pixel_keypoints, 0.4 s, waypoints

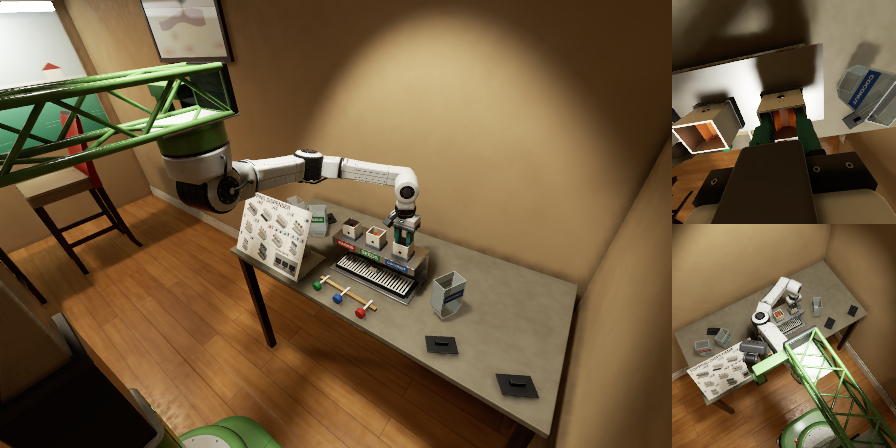R 243 68 1080, 8 83 56, 78 29 -55, 33. Base. Camera 890, -8 -83 -55

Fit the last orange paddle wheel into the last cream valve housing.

R568484499560523496572529502 B500500500
